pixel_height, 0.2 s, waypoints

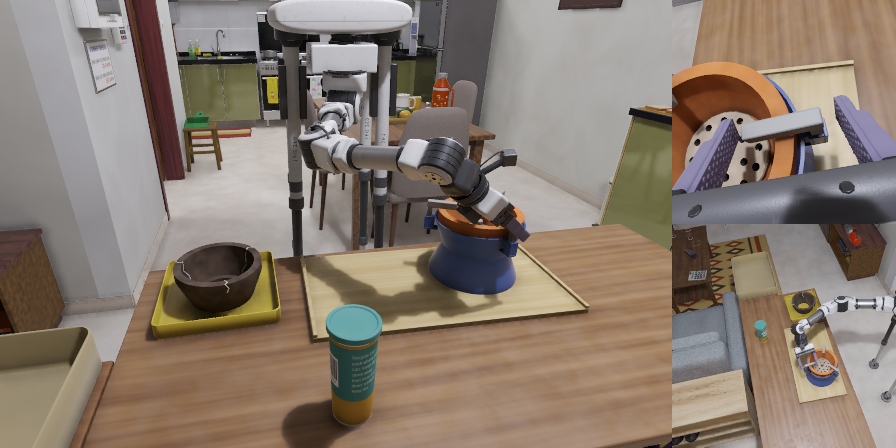R 338 362 747, 71 66 26, 31 4 -95, 83. Camera 533, 0 44 90, 100 0 0

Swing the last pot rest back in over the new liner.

R506216185
